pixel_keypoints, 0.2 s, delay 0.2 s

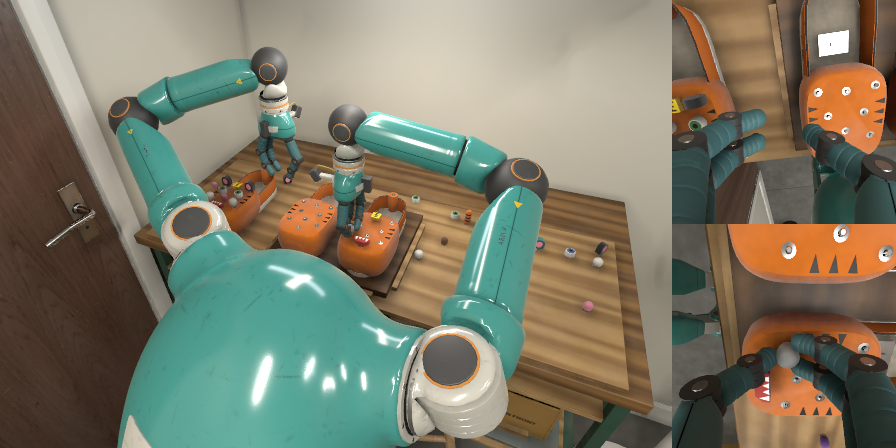R 28 7 882, 3 78 62, 35 -59 73, 10, tips 0 -13 145, 12 14 147, -12 13 146. L -124 -125 957, 3 78 62, 82 34 -47, 30, tips 0 24 145, 12 -23 146, -12 -23 146. Base. Camera 678, -3 -78 -62

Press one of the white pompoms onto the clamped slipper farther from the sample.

R512434502511509506514501498t500509496i500492497m500494498 L440346500455424498437413502t500500501i500500499m500500499 B500500500
